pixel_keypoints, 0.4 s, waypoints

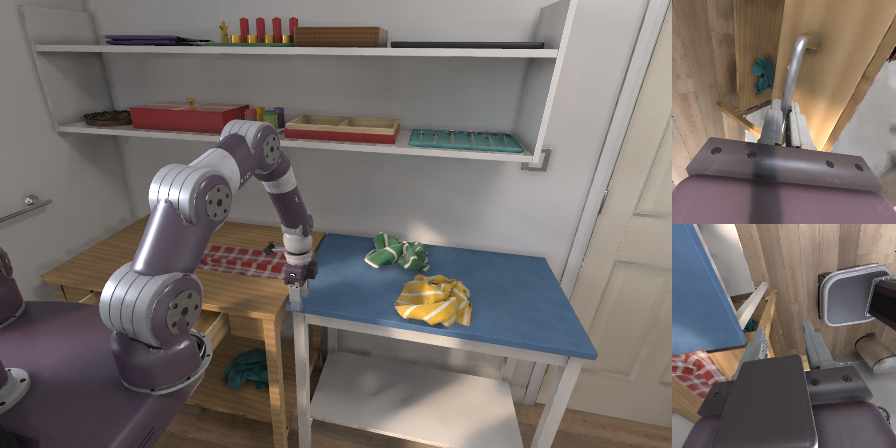R -95 201 992, -1 90 43, -23 42 -88, 52. L -674 404 1070, 20 19 96, 15 -98 16, 12. Base. Camera 1537, 1 -91 -42

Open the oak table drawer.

R462553500468598500459622500 L216738458256718462254729464
